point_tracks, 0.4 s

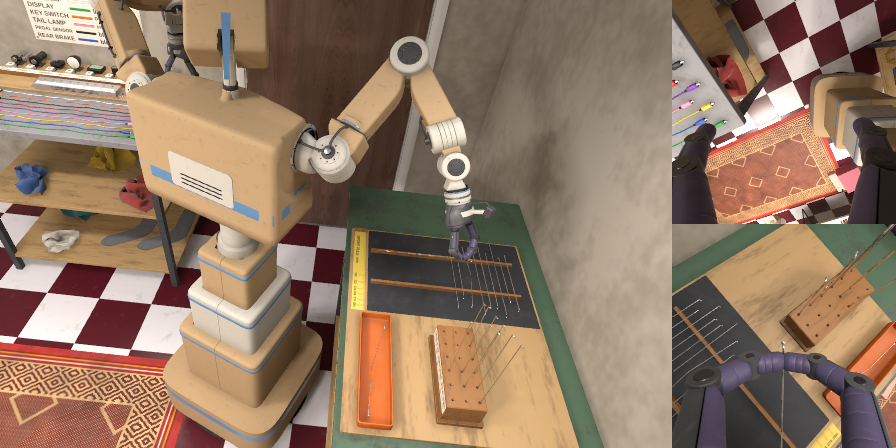R 318 88 1128, 20 95 24, -71 31 -63, 0, tips 0 -6 130, 0 5 131. L -535 -495 1627, -9 73 68, 88 37 -29, 126, tips 0 75 146, 0 -74 147. Base. Camera 1030, 9 -73 -68
0: (459.0, 212.0, 1.099)
1: (467.9, 257.7, 1.134)
2: (463.5, 260.6, 1.121)
3: (0.000, -0.006, 0.130)
4: (0.000, 0.005, 0.131)
10: (177.9, 48.3, 1.546)
11: (199.2, 88.1, 1.606)
12: (166.4, 76.1, 1.648)
13: (0.000, 0.075, 0.146)
14: (0.000, -0.074, 0.147)
base: (0.000, 0.000, 0.000)

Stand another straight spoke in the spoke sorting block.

0: (459.1, 214.1, 1.035)
1: (473.1, 266.4, 1.031)
2: (466.1, 268.0, 1.023)
3: (0.000, -0.004, 0.128)
4: (0.000, 0.000, 0.128)
10: (177.8, 48.4, 1.546)
11: (199.2, 88.1, 1.606)
12: (166.5, 76.2, 1.648)
